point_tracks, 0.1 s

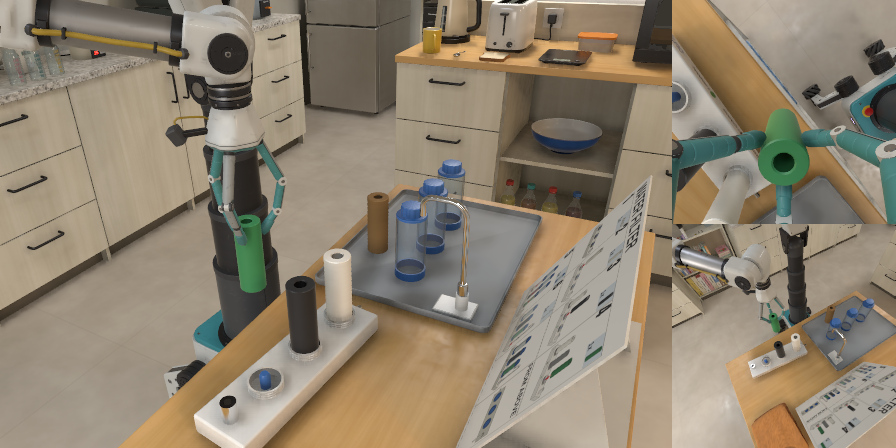R -139 10 867, 3 87 49, 14 -48 86, 37, tips 0 -25 199, 21 12 199, -22 13 199. Base. Camera 609, -3 -88 -48
0: (237.2, 158.1, 0.809)
1: (240.8, 238.6, 0.842)
2: (251.1, 220.5, 0.891)
3: (0.000, -0.025, 0.199)
4: (0.021, 0.012, 0.199)
5: (-0.022, 0.013, 0.199)
base: (0.000, 0.000, 0.000)

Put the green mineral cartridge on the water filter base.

0: (231.7, 177.0, 0.740)
1: (237.3, 261.2, 0.779)
2: (245.9, 245.6, 0.816)
3: (0.000, -0.017, 0.197)
4: (0.009, 0.006, 0.196)
5: (-0.010, 0.006, 0.195)
